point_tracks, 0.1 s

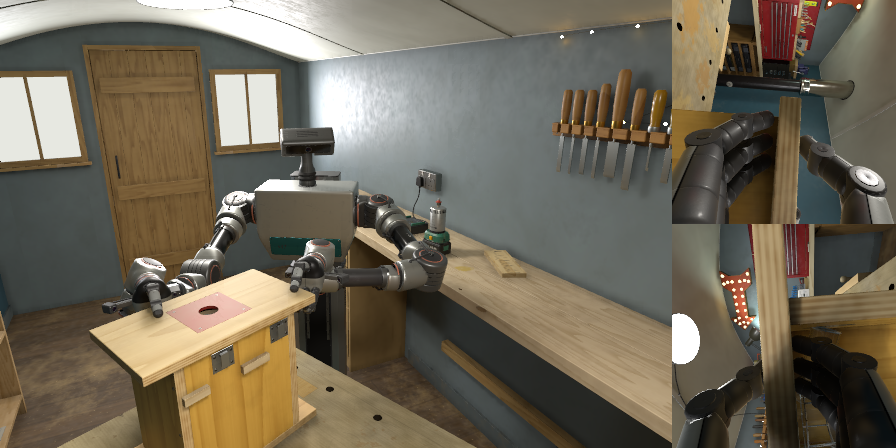R -339 185 875, 46 26 -85, 2 95 30, 15, tips 0 -18 145, 23 15 147, 0 15 147, -23 15 147. L -86 152 966, -19 30 -94, -1 -95 -30, 21, tips 0 21 145, 23 -18 146, 0 -18 146, -23 -18 146. Base. Camera 720, -2 -95 -30
0: (150.6, 294.5, 0.977)
1: (156.7, 311.0, 0.870)
2: (159.2, 327.5, 0.881)
3: (0.000, -0.018, 0.145)
4: (0.023, 0.015, 0.147)
5: (0.000, 0.015, 0.147)
6: (-0.023, 0.015, 0.147)
10: (308.1, 272.2, 1.078)
11: (294.0, 286.0, 0.960)
12: (294.8, 303.6, 0.972)
13: (0.000, 0.021, 0.145)
14: (0.023, -0.018, 0.146)
15: (0.000, -0.018, 0.146)
16: (-0.023, -0.018, 0.146)
base: (0.000, 0.000, 0.000)

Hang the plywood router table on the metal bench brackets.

0: (150.7, 294.4, 0.977)
1: (157.2, 314.4, 0.872)
2: (158.6, 323.9, 0.879)
3: (0.000, -0.015, 0.144)
4: (0.023, 0.012, 0.147)
5: (0.000, 0.012, 0.147)
6: (-0.023, 0.012, 0.147)
10: (308.2, 272.2, 1.079)
11: (294.2, 287.9, 0.962)
12: (294.8, 301.7, 0.971)
13: (0.000, 0.016, 0.143)
14: (0.023, -0.015, 0.145)
15: (0.000, -0.015, 0.145)
16: (-0.023, -0.015, 0.145)
